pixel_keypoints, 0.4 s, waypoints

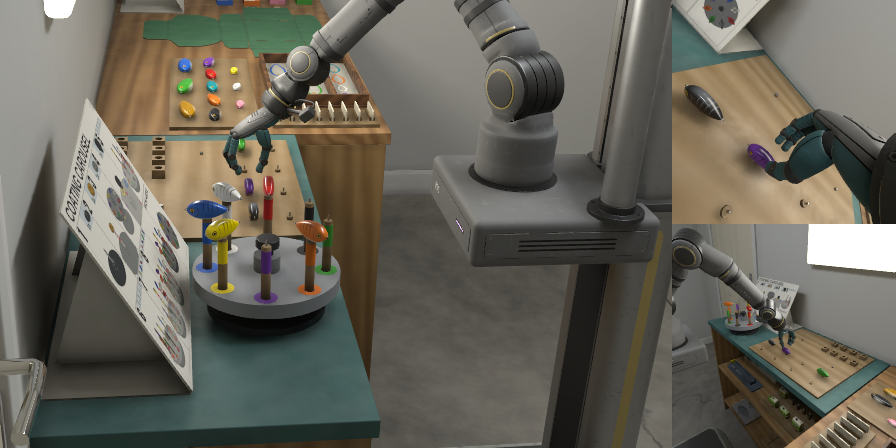R -160 -104 1897, -4 90 43, -99 3 -16, 25, tips 12 21 104, 20 59 105, 5 58 105. Base. Camera 785, 5 -90 -43

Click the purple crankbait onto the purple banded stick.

R413341504425432504400433504t500499500i500501500m500500500
